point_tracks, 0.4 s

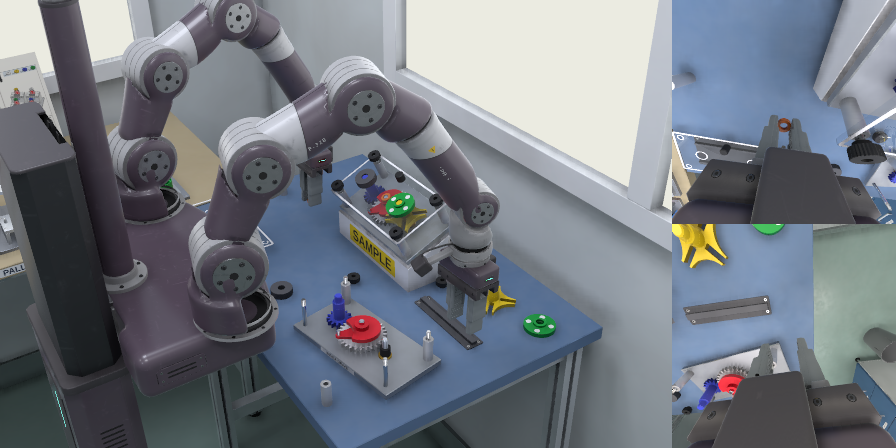R 215 157 1410, 2 85 52, 55 43 -72, 37. L -52 -58 1801, 1 85 52, 52 44 -73, 18. Base. Camera 998, -4 -84 -54
0: (468.2, 257.4, 1.347)
1: (452.5, 308.5, 1.430)
2: (475.1, 325.8, 1.389)
10: (309.2, 145.2, 1.739)
11: (315.0, 199.6, 1.788)
12: (306.0, 192.2, 1.815)
base: (0.000, 0.000, 0.000)

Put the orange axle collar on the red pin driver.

0: (480.8, 263.3, 1.352)
1: (466.9, 313.0, 1.437)
2: (488.5, 330.8, 1.395)
10: (312.2, 163.1, 1.649)
11: (317.8, 219.5, 1.698)
12: (309.1, 212.6, 1.722)
